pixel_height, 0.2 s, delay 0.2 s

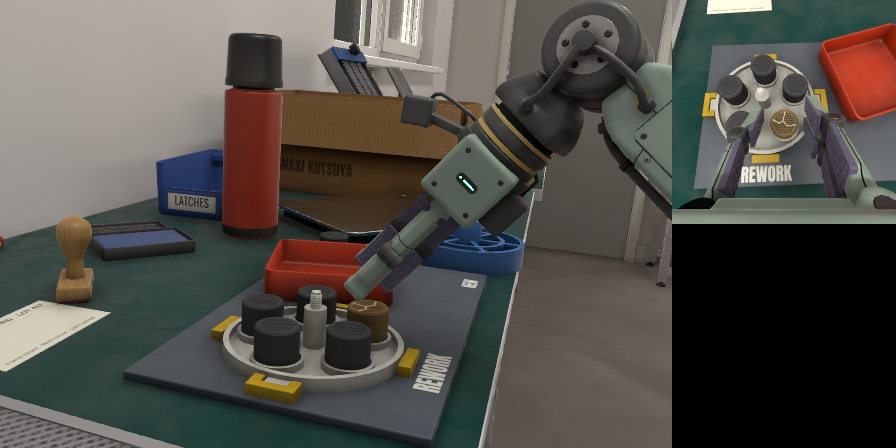R 45 167 548, -60 77 22, 35 0 94, 46. Camera 247, 1 23 97, 100 -6 0

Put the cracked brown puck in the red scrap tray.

R373298054500499500500
